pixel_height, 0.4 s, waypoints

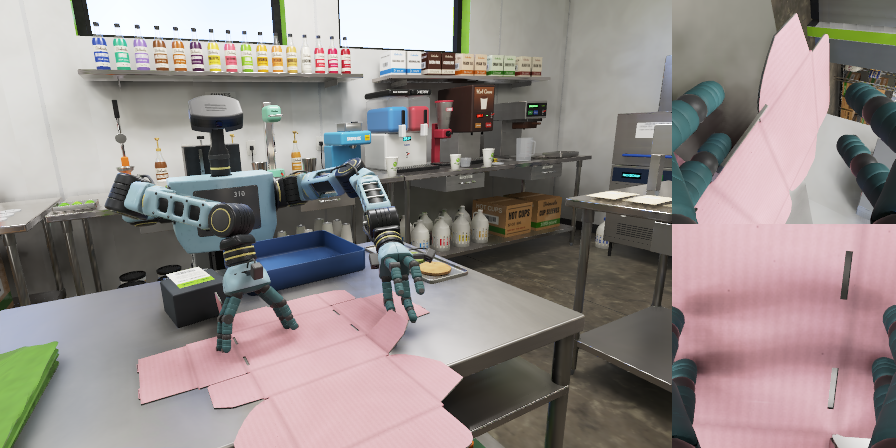R -164 368 671, 20 93 -31, -84 0 -54, 112, tips 19 -66 131, 19 66 131, -19 67 131, -19 -67 131. L 116 322 676, 9 50 -86, 6 -87 -50, 70, tips 19 43 131, 19 -43 131, -19 -43 131, -19 43 131. Base. Camera 390, -1 24 97, 100 5 0

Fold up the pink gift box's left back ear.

R258337012500499500500t500500500i500500500m500490503r500508502 L383294097500500500500t500500500i500500500m500500499r500500500 B500500500
